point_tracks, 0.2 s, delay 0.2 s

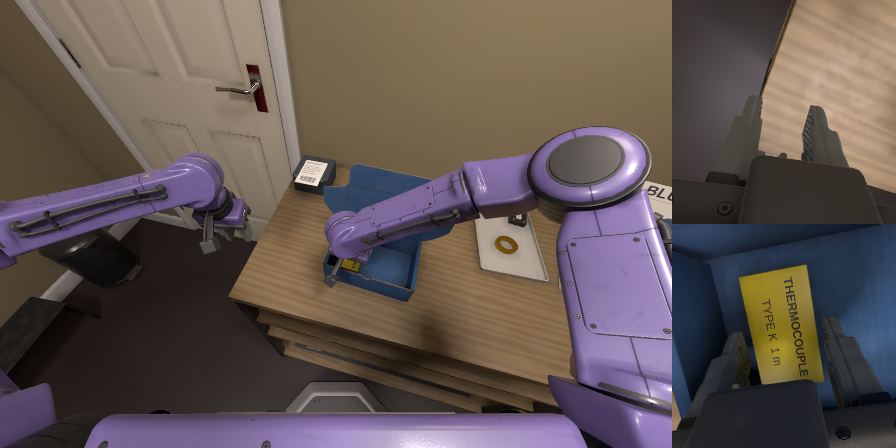R 45 89 686, 11 32 94, 95 25 -20, 58. L -233 24 605, 1 47 88, 100 5 -4, 34. Base. Head 0 52. Camera 624, 0 -62 -79
0: (348.9, 244.9, 0.573)
1: (338.0, 251.6, 0.693)
2: (365.4, 259.5, 0.678)
10: (216.9, 206.9, 0.499)
11: (249.1, 233.7, 0.604)
12: (227.2, 232.5, 0.606)
base: (0.000, 0.000, 0.000)
head: (-0.001, 0.907)

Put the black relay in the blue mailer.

0: (364.2, 221.4, 0.493)
1: (348.3, 234.7, 0.612)
2: (379.6, 243.4, 0.597)
10: (216.8, 206.9, 0.498)
11: (249.1, 233.8, 0.603)
12: (227.1, 232.5, 0.605)
